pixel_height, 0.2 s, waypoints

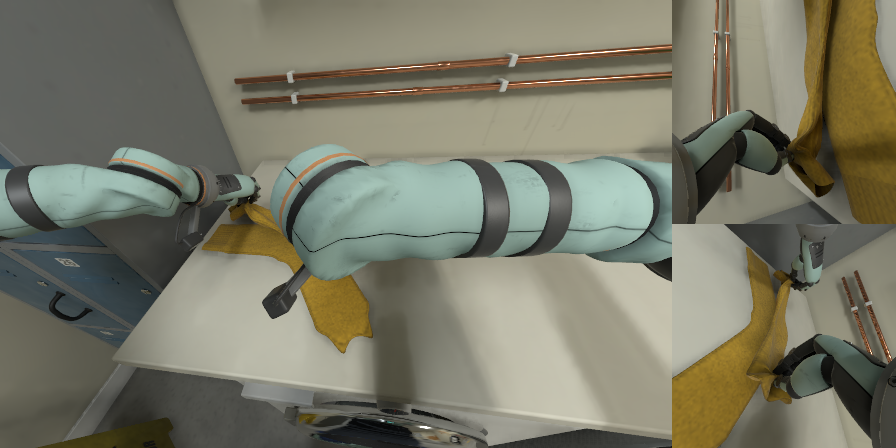R -21 270 224, 23 97 13, -44 -2 90, 0, tips 10 37 103, 18 46 104, 4 49 105. L -216 268 385, -31 76 57, -84 7 -54, 0, tips 11 -38 102, 18 -49 105, 4 -45 103. Base. Head 15 24. Camera 330, -6 67 74, 100 8 0

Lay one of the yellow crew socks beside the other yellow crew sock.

R337259060500500500500t507531481i499480489m500488494 L242202061t506472482i499523489m500506497 B500500500 E500500
